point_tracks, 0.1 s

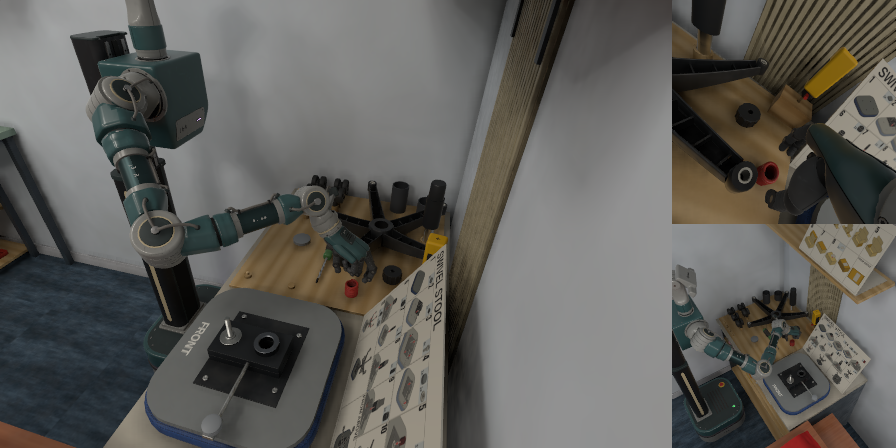R 40 123 930, -3 82 57, 94 22 -26, 58, tips 15 10 125, 24 83 126, 6 84 125, -10 40 66, -21 39 60. Base. Camera 1429, 2 -82 -57
0: (353.8, 233.2, 0.862)
1: (336.5, 267.6, 0.940)
2: (365.7, 275.3, 0.920)
3: (0.015, 0.010, 0.125)
4: (0.024, 0.083, 0.126)
5: (0.006, 0.084, 0.125)
6: (-0.010, 0.040, 0.066)
7: (-0.021, 0.039, 0.060)
base: (0.000, 0.000, 0.000)

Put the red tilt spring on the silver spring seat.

0: (353.8, 233.9, 0.864)
1: (336.7, 268.2, 0.942)
2: (365.9, 275.9, 0.921)
3: (0.016, 0.010, 0.125)
